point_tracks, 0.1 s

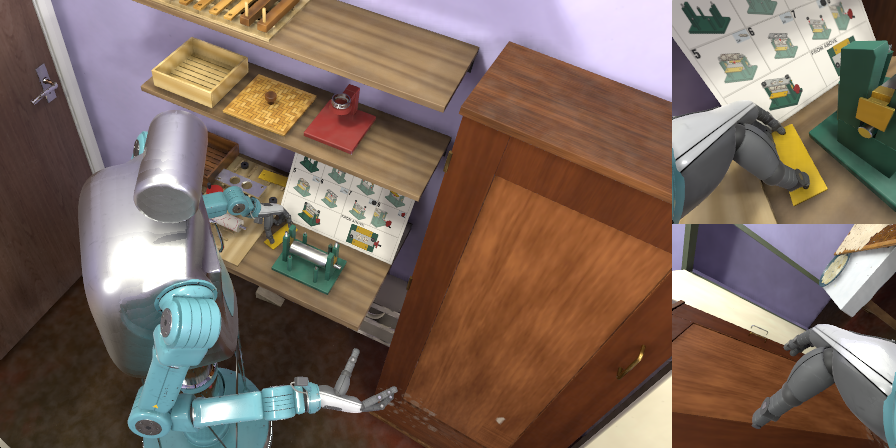R 84 335 1318, 68 -62 40, 70 71 -10, 96, tips 15 -12 123, 21 106 124, 4 106 125. L -182 27 1927, 24 79 57, -63 57 -53, 47, tips 16 -4 125, 16 -89 126, 6 -44 72. Base. Camera 1534, 8 -63 -77
0: (336.3, 411.1, 1.271)
1: (354.3, 352.8, 1.324)
2: (390.6, 390.4, 1.313)
3: (0.015, -0.012, 0.123)
4: (0.021, 0.106, 0.124)
5: (0.004, 0.106, 0.125)
10: (268.8, 201.7, 1.858)
11: (272.7, 237.0, 1.909)
12: (286.6, 225.2, 1.944)
13: (0.016, -0.004, 0.125)
14: (0.016, -0.089, 0.126)
15: (0.006, -0.044, 0.072)
base: (0.000, 0.000, 0.000)

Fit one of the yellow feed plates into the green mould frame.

0: (336.4, 411.0, 1.271)
1: (354.3, 352.7, 1.324)
2: (390.7, 390.3, 1.313)
10: (267.9, 203.7, 1.854)
11: (274.7, 238.6, 1.907)
12: (286.3, 224.9, 1.946)
13: (0.015, -0.003, 0.125)
14: (0.015, -0.090, 0.125)
